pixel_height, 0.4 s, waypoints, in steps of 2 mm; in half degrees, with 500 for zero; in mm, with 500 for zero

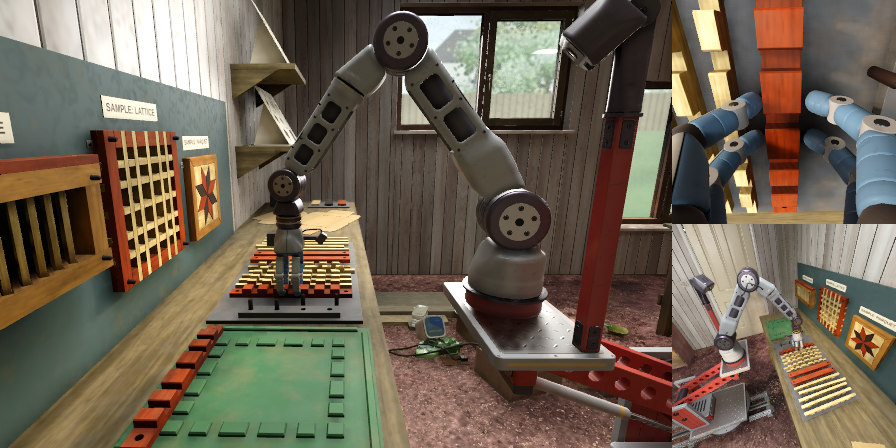R -112 360 881, 0 100 0, -1 0 -100, 34, tips 18 -25 147, 18 25 147, -18 25 146, -18 -26 147. Camera 1245, 0 23 97, 100 0 0

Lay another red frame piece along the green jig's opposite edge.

R290284444500500500479t500505500i500496500m500495500r500507500
